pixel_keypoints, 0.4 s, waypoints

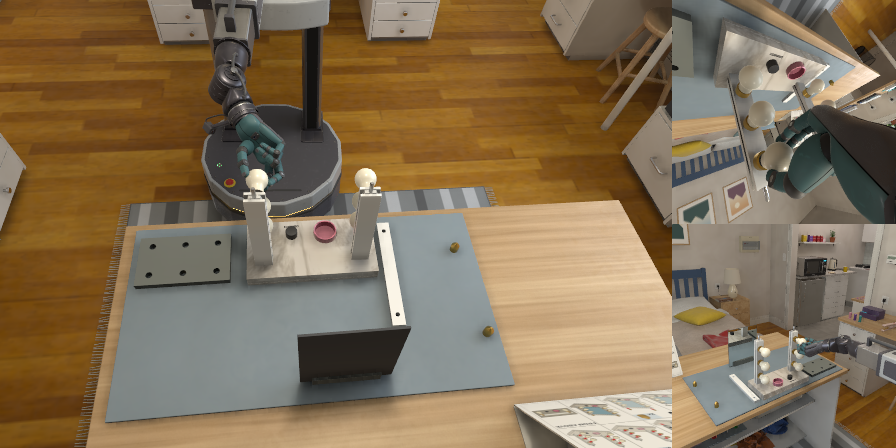R -158 -93 941, 3 77 -64, 74 41 53, 36, tips 15 19 122, 24 70 123, 6 70 123, -8 29 64, -17 31 56. Base. Camera 973, 5 -56 -83

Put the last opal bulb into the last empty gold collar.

R426375488413428495430442487t502524494i498488498m500489496r500500499l500500501 B500500500
